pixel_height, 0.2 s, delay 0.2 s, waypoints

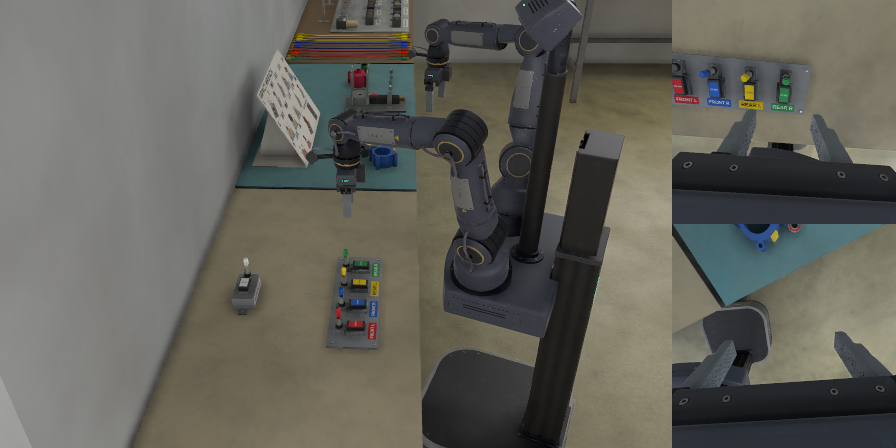R 290 931 2036, 0 100 0, 43 0 90, 110. L 2 958 1478, 0 100 0, 8 0 100, 60. Base. Camera 1177, -2 57 82, 100 3 0

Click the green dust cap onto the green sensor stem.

done
